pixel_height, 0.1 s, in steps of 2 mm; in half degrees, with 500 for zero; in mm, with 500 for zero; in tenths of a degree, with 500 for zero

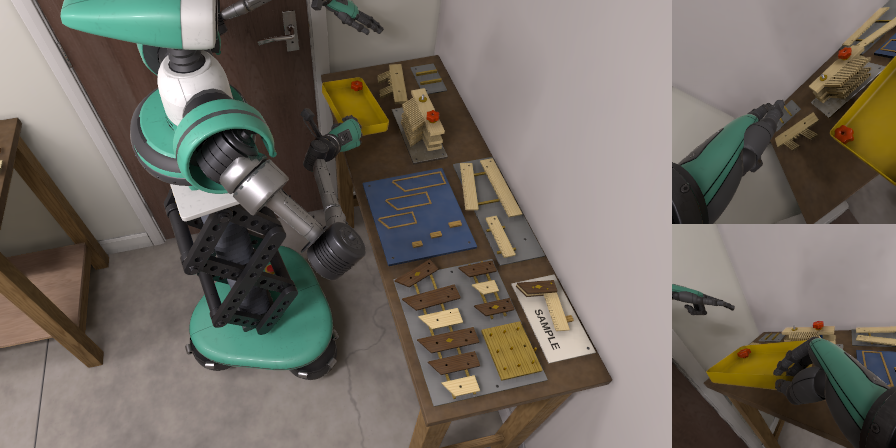R -24 1040 1107, -13 57 81, 94 -19 29, 0, tips 14 41 124, 24 55 125, 4 51 125, -10 43 56, -22 42 51. L -5 965 1409, 0 100 0, -100 0 -5, 29, tips 56 -104 74, 26 -144 97, 5 -152 103, -10 -38 59, -24 -37 54. Base. Camera 2033, -3 81 59, 100 4 0

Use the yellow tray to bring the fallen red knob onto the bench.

R344124494502501498500t500533481i494479490m502488493r500500500l501499501 L346037534500500500500i500500500m500500500r500501500l500500500 B500500500
